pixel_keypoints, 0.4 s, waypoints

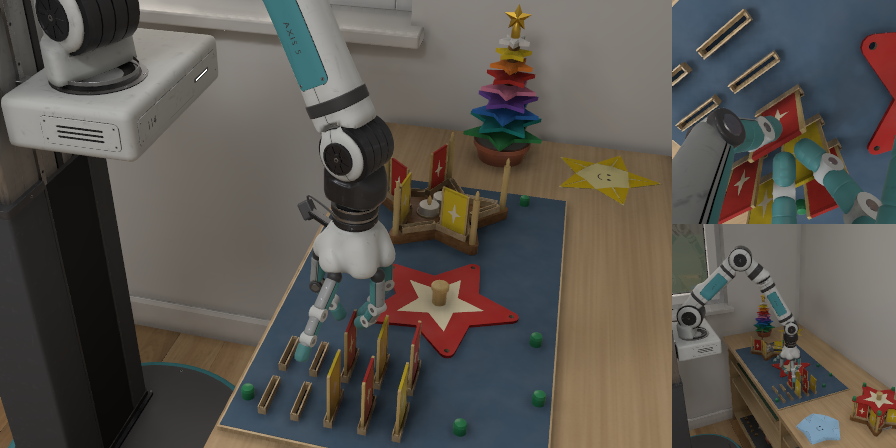R 22 120 1096, -1 84 54, 97 14 -21, 16, tips 0 -16 147, 113 -36 129, 10 13 147, -9 13 147, -113 -37 129. Base. Camera 1561, 0 -84 -54

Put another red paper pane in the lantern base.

R517531505505637504526643505t500500500i501499499m500500500r500500500l500500500
